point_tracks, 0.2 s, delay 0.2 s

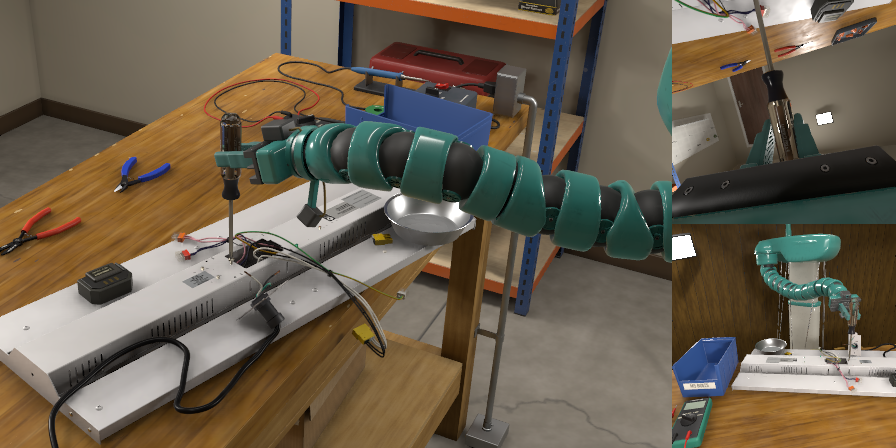R -146 -97 1343, -81 -3 59, -56 38 -74, 25. Camera 808, 3 -87 -49
0: (298.0, 153.2, 1.272)
1: (241.1, 148.8, 1.360)
2: (220.6, 159.3, 1.326)

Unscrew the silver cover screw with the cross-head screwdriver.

0: (301.2, 147.1, 1.294)
1: (230.6, 153.5, 1.357)
2: (223.7, 159.1, 1.340)
